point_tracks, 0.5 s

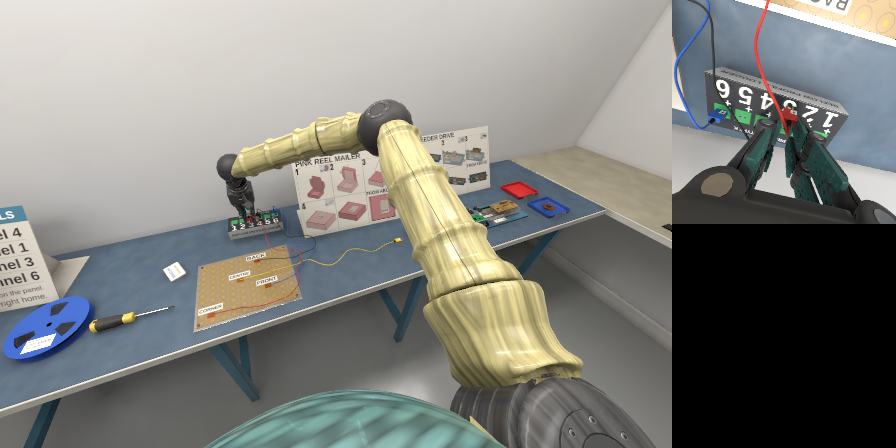R -338 -41 936, -8 57 82, -95 19 -23, 16. Base. Head -25 41. Camera 680, 0 -75 -66
0: (239.7, 191.4, 0.837)
1: (252.0, 211.6, 0.940)
2: (242.4, 213.3, 0.932)
base: (0.000, 0.000, 0.000)
head: (-0.445, 0.716)

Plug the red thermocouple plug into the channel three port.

0: (240.0, 186.7, 0.868)
1: (250.8, 206.8, 0.970)
2: (243.7, 208.1, 0.964)
